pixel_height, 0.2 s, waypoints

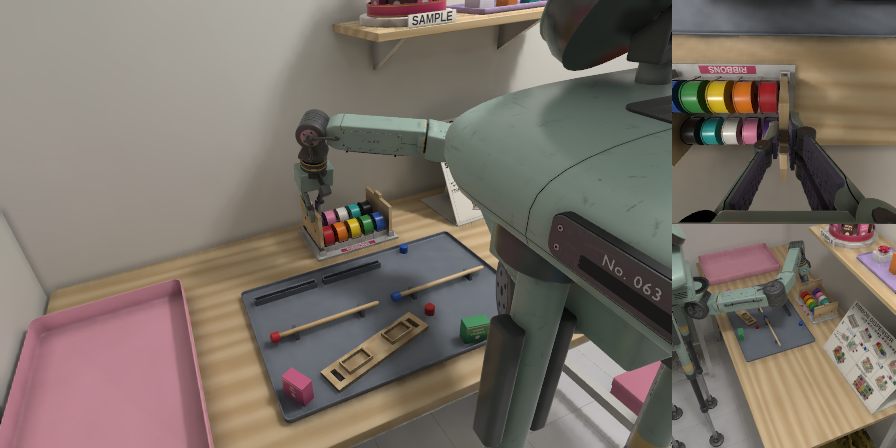R -96 546 993, -10 97 24, -92 0 -39, 9. Base. Camera 668, -4 51 86, 100 7 0

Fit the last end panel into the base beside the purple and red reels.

R313214114500500500491 B500500500
